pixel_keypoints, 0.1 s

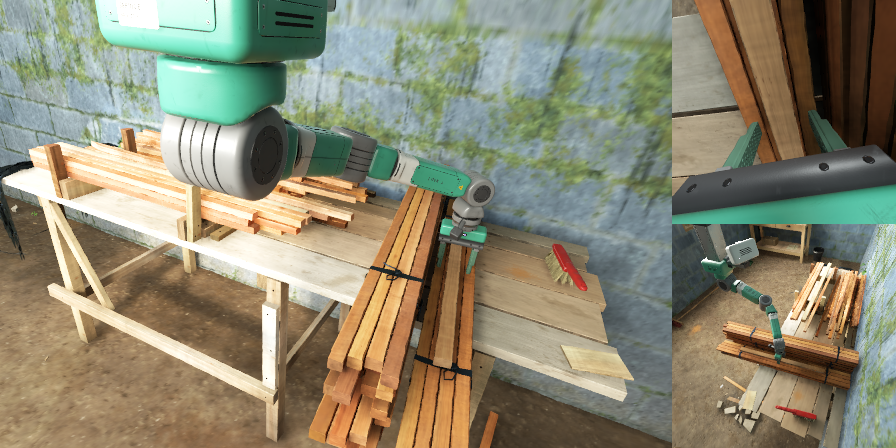R 319 111 1044, -8 89 45, -94 -21 25, 66. Base. Camera 636, 8 -89 -45

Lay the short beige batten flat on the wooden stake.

R626503500633567501600556501 B500500500
